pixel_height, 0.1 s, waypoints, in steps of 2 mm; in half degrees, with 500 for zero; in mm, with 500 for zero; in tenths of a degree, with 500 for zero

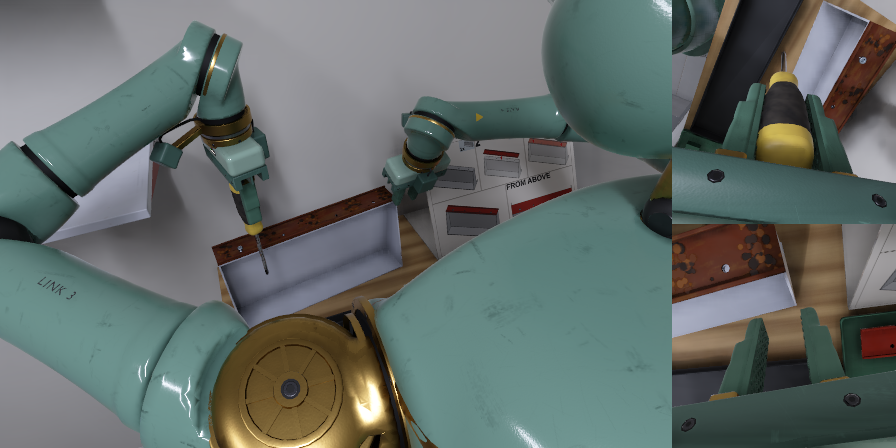R 107 495 641, -13 93 34, 92 -2 40, 27. L -155 356 452, 0 100 0, -55 0 83, 29. Base. Camera 1568, -5 66 75, 100 7 0

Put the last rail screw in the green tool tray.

R349187540502511502500 L247207606500500500471
